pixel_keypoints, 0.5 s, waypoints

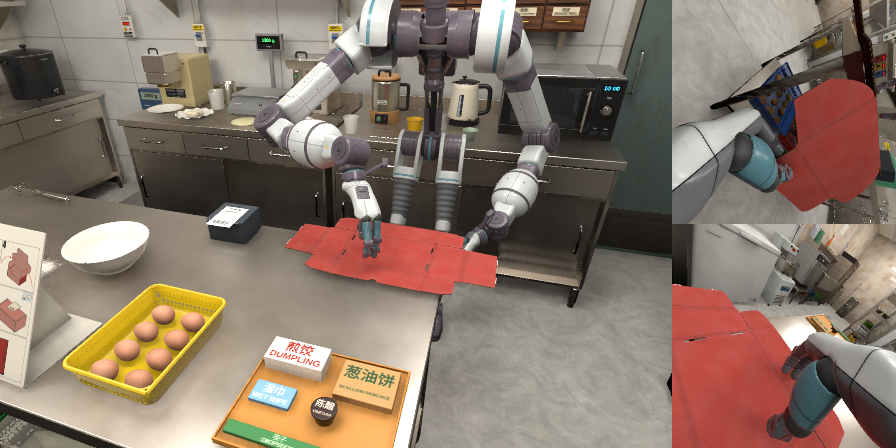R 84 50 1170, 0 88 48, 19 47 -86, 75, tips 21 10 153, 30 106 155, 6 105 154. L 332 87 1483, -98 -7 18, 14 -90 40, 0, tips 22 -50 152, 27 -67 155, 5 -67 154. Base. Camera 1464, -2 -87 -49

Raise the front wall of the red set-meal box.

R535458524526503520538524538t500508500i500493500m500496500 L629538505594531503593539503t502474489i501520491m501505497 B500500500
